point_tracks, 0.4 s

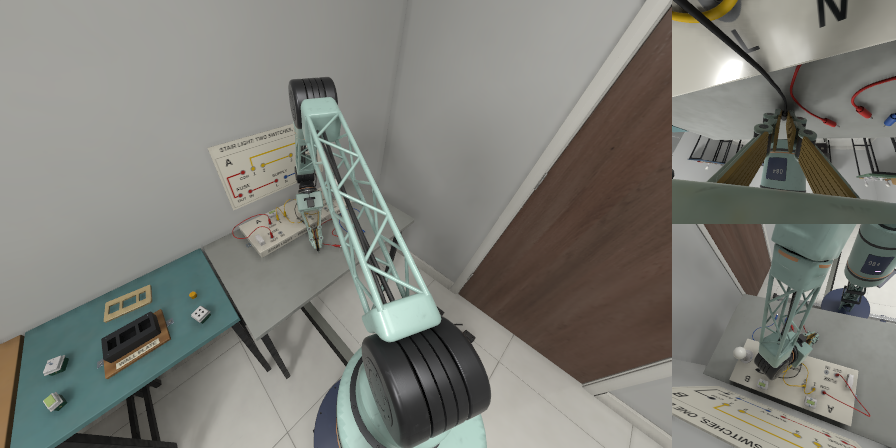R -91 93 1066, 18 98 -2, 97 -17 18, 11. Base. Camera 1631, 0 -72 -69
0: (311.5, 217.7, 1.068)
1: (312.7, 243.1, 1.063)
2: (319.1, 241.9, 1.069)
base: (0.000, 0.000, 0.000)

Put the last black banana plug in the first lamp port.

0: (312.4, 214.5, 1.056)
1: (314.4, 239.9, 1.058)
2: (318.5, 239.2, 1.062)
